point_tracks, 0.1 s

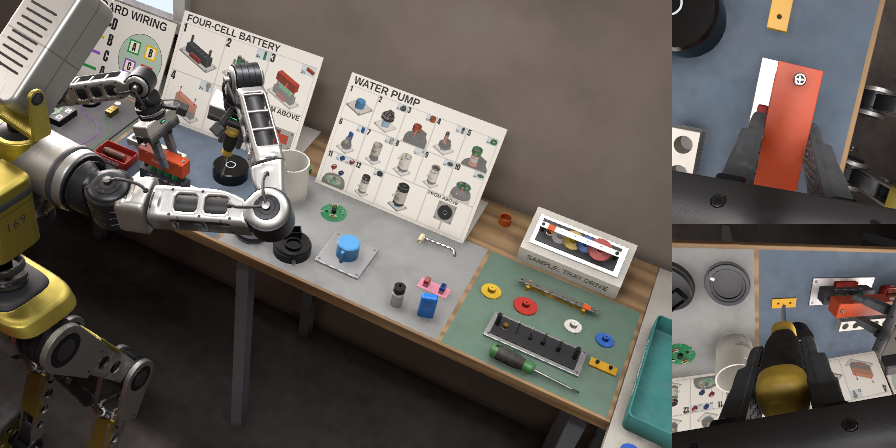R -228 -183 1793, -25 48 84, -94 -34 -8, 29. L -412 -159 2043, 20 82 53, -46 56 -69, 31. Base. Camera 1381, 11 -74 -67
0: (237.9, 105.1, 1.692)
1: (240.5, 142.3, 1.795)
2: (219.0, 134.4, 1.791)
10: (152.2, 115.0, 1.979)
11: (161.6, 163.8, 2.025)
12: (174.1, 153.2, 2.060)
base: (0.000, 0.000, 0.000)

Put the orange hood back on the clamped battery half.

0: (238.0, 105.0, 1.692)
1: (234.3, 139.8, 1.794)
2: (225.4, 136.6, 1.792)
10: (152.2, 121.1, 1.990)
11: (165.4, 166.2, 2.047)
12: (170.3, 161.9, 2.061)
